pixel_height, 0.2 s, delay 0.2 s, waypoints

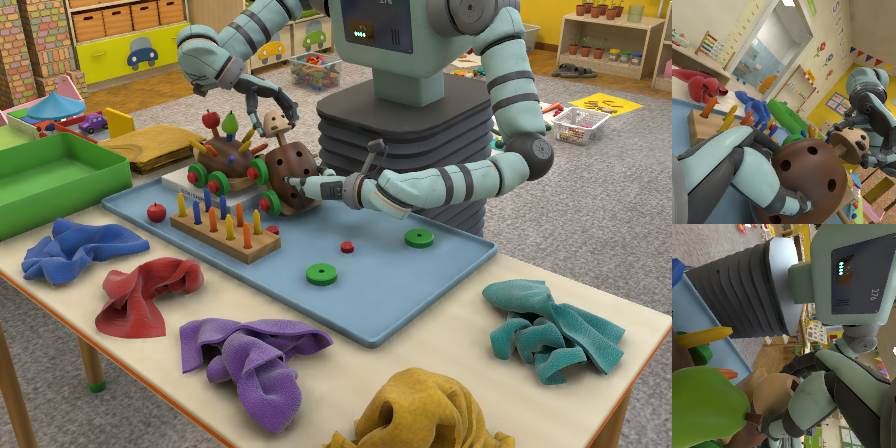R -118 449 1227, 35 82 -45, 84 -7 53, 49, tips 13 8 104, 20 69 105, 5 69 105. L -67 517 1158, -43 10 90, 90 -6 44, 35, tips 13 -5 104, 13 -68 105, 5 -38 52. Base. Camera 609, 0 47 88, 100 1 0

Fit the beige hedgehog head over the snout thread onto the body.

R280138140500501501486t500511499i499495500m500494499 L302172093500500500485t503470494i503525495m500500501 B500500500
